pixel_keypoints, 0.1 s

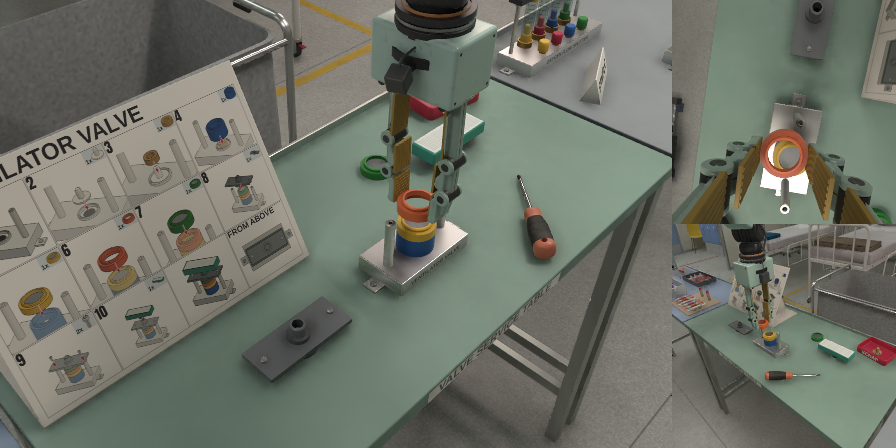R 110 -42 953, 0 76 65, -73 -44 52, 54. Camera 736, 0 -75 -66

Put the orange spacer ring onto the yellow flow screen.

R589342532601470533564438527
